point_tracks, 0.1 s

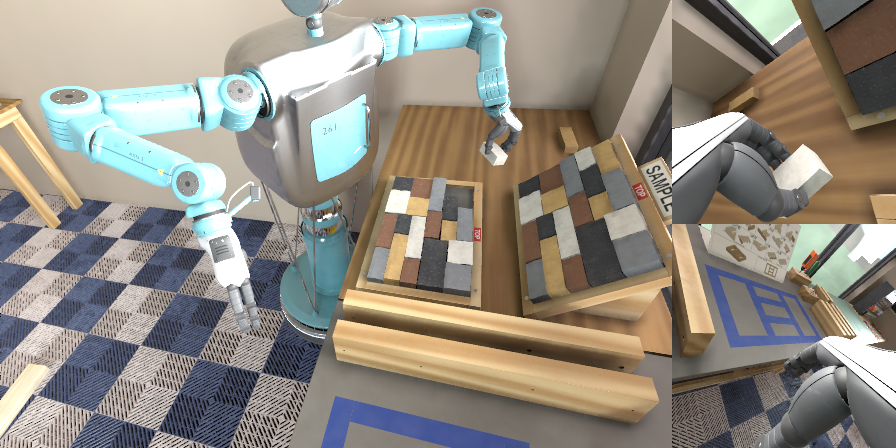R -162 135 699, 10 74 67, 32 61 -73, 96, tips 15 -12 123, 21 106 124, 4 106 125. L 460 -214 1109, -15 68 72, -95 11 -29, 31, tips 16 -23 124, 21 -69 125, 4 -69 125. Base. Camera 715, -10 -74 -67
0: (227.2, 251.6, 0.619)
1: (241.4, 274.6, 0.741)
2: (250.9, 322.7, 0.657)
3: (0.015, -0.012, 0.123)
4: (0.021, 0.106, 0.124)
5: (0.004, 0.106, 0.125)
10: (514.6, 111.8, 1.023)
11: (487.3, 149.3, 1.102)
12: (501.8, 148.4, 1.117)
13: (0.016, -0.023, 0.124)
14: (0.021, -0.069, 0.125)
15: (0.004, -0.069, 0.125)
base: (0.000, 0.000, 0.000)

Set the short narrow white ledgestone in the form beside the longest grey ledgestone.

0: (227.3, 251.7, 0.620)
1: (241.5, 274.7, 0.742)
2: (251.1, 322.8, 0.657)
10: (506.8, 117.8, 1.007)
11: (479.6, 153.8, 1.090)
12: (490.8, 154.7, 1.098)
13: (0.017, -0.051, 0.115)
14: (0.020, -0.050, 0.119)
15: (0.005, -0.059, 0.122)
